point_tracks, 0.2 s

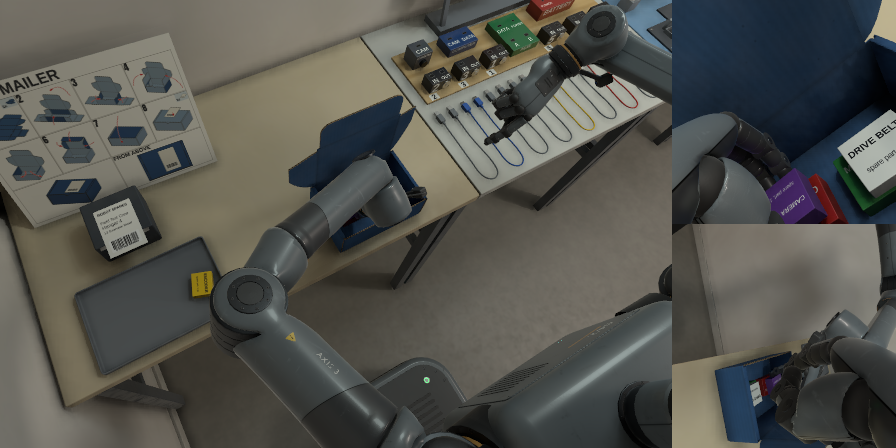R 329 -222 910, -49 12 87, -52 76 -39, 0, tips 35 77 94, 30 110 120, 6 40 65, -13 37 59. L 37 -42 1009, -7 43 90, 52 78 -34, 34, tips 18 -20 124, 26 -72 125, 6 -71 124, -14 -43 57. Base. Camera 1791, 7 -42 -90
0: (549.4, 92.4, 0.806)
1: (498.2, 110.9, 0.914)
2: (494.5, 117.4, 0.906)
3: (0.035, 0.077, 0.094)
4: (0.030, 0.110, 0.120)
5: (0.006, 0.040, 0.065)
6: (-0.013, 0.037, 0.059)
10: (357.6, 176.2, 0.901)
11: (357.8, 213.5, 1.000)
12: (345.0, 195.0, 1.018)
13: (0.018, -0.020, 0.124)
14: (0.026, -0.072, 0.125)
15: (0.006, -0.071, 0.124)
16: (-0.014, -0.043, 0.057)
base: (0.000, 0.000, 0.000)

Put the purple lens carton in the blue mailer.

0: (549.6, 92.5, 0.806)
1: (498.2, 111.0, 0.914)
2: (494.5, 117.5, 0.906)
4: (0.030, 0.110, 0.121)
10: (357.4, 177.3, 0.904)
11: (355.9, 211.8, 1.005)
12: (346.5, 198.2, 1.019)
13: (0.020, -0.038, 0.120)
14: (0.025, -0.062, 0.122)
15: (0.006, -0.062, 0.121)
16: (-0.013, -0.043, 0.057)
